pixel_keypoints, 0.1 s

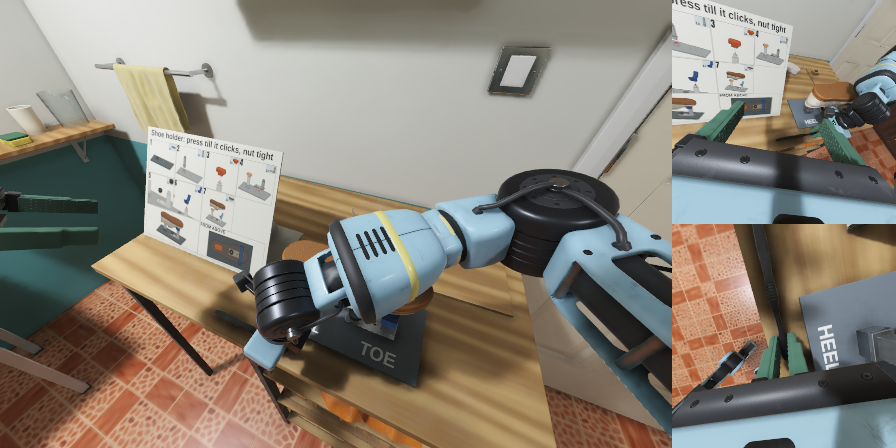R -108 219 438, -23 63 74, 43 -62 66, 12. L -343 -6 326, 70 0 71, 67 36 -65, 105. Base. Camera 466, 0 -77 -64

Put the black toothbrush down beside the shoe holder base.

R445644500438683509445667492 L110489499 B500500500
